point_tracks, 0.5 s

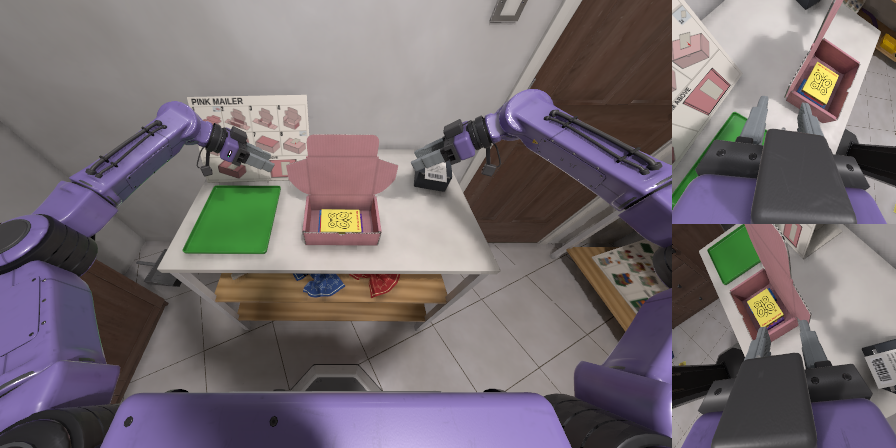R 216 -168 582, -71 21 67, 38 -68 63, 43. L -200 -181 648, 72 22 66, 37 68 -63, 44. Base. Head 0 52. Camera 611, 0 -61 -79
0: (469.7, 136.6, 0.502)
1: (416.4, 164.8, 0.562)
2: (420.0, 152.5, 0.602)
10: (222.4, 141.4, 0.569)
11: (267.9, 166.4, 0.628)
12: (264.1, 155.1, 0.668)
base: (0.000, 0.000, 0.000)
head: (-0.001, 0.909)

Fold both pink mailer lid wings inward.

0: (463.4, 141.9, 0.558)
1: (415.4, 166.6, 0.620)
2: (419.3, 155.2, 0.659)
10: (222.4, 141.4, 0.569)
11: (267.9, 166.4, 0.628)
12: (264.1, 155.1, 0.669)
